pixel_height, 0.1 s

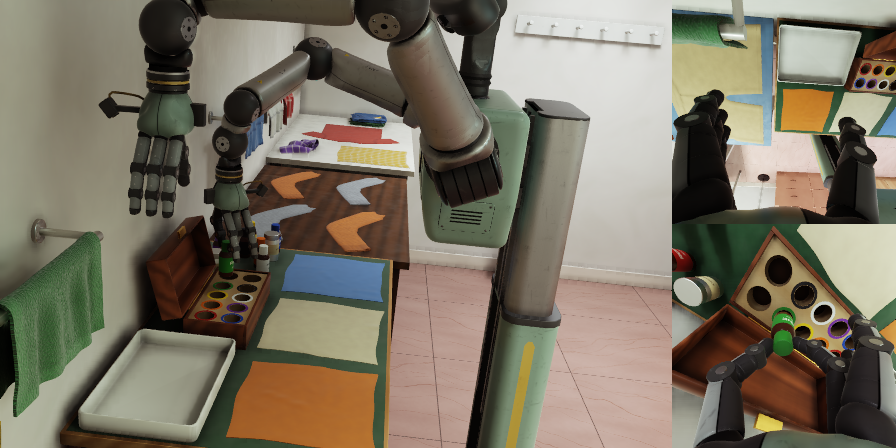R -201 576 1471, 0 100 -1, 64 0 -77, 17, tips 0 -19 144, 23 78 145, 0 15 146, -23 78 145. L -223 310 989, 0 100 0, 9 0 100, 126, tips 0 76 145, 23 -74 147, 0 -74 147, -23 -74 147. Base. Camera 733, 3 33 94, 100 -8 0

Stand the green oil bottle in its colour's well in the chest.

R225247146500500500485t500512495i500501500m500482493r500500500 L168189423500500500500 B500500500
